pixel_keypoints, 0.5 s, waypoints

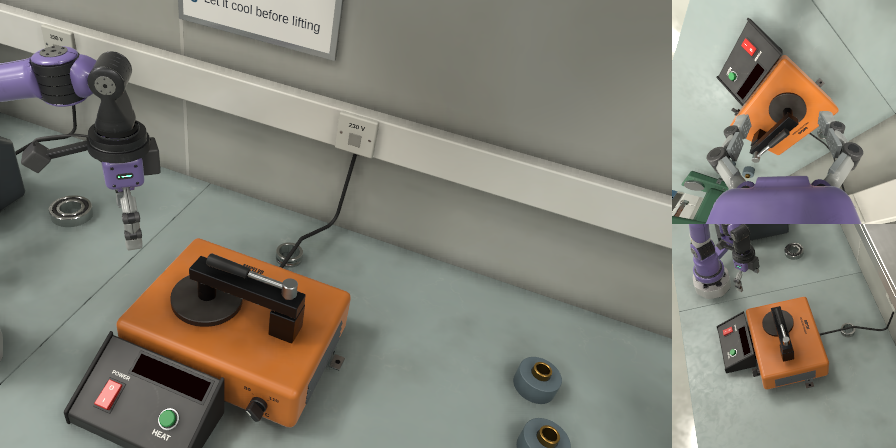R -270 1 753, -12 78 62, -39 -61 69, 79. Camera 777, 12 -78 -62

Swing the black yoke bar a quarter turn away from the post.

R344458551349571582347556511
